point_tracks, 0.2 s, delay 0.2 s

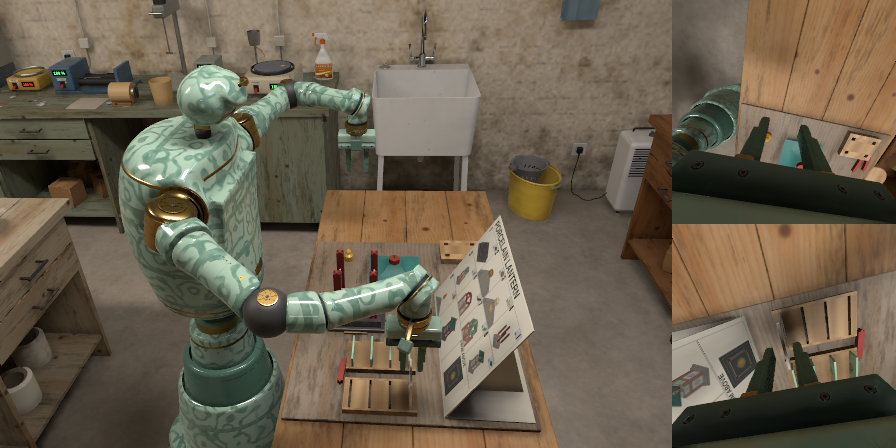R 162 301 1189, 3 85 53, -100 -2 9, 25. L 67 -176 1731, 4 84 53, 100 1 -10, 40. Base. Camera 1839, -4 -85 -53
0: (412.9, 321.3, 1.126)
1: (421.2, 363.8, 1.187)
2: (399.8, 362.9, 1.192)
10: (355.7, 130.9, 1.667)
11: (366.2, 166.7, 1.728)
12: (347.0, 166.7, 1.734)
base: (0.000, 0.000, 0.000)

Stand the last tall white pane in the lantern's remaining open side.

0: (412.8, 322.5, 1.129)
1: (421.4, 364.9, 1.190)
2: (400.1, 364.0, 1.195)
10: (355.7, 130.8, 1.667)
11: (366.2, 166.7, 1.728)
12: (346.9, 166.7, 1.734)
